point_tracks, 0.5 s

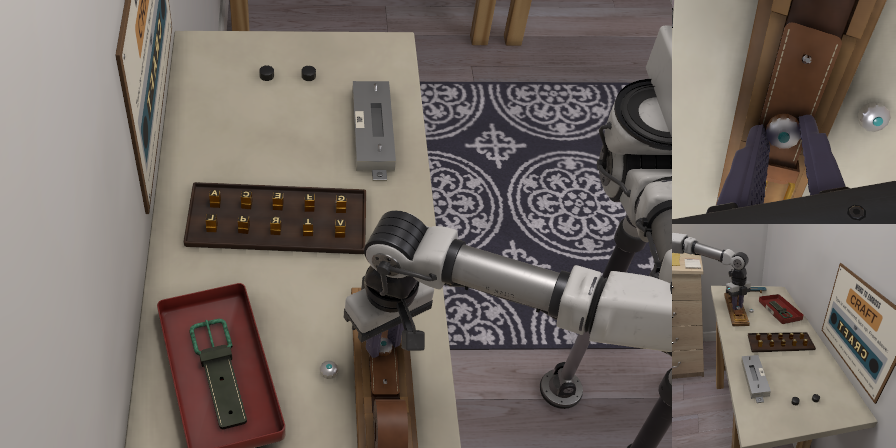R 66 164 1371, -4 63 78, -86 38 -34, 25. Camera 1990, 3 -63 -78
0: (389.4, 291.9, 1.278)
1: (396.1, 334.4, 1.379)
2: (368.9, 347.8, 1.364)

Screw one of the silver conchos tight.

0: (389.0, 292.3, 1.278)
1: (396.7, 343.7, 1.370)
2: (368.4, 338.8, 1.373)
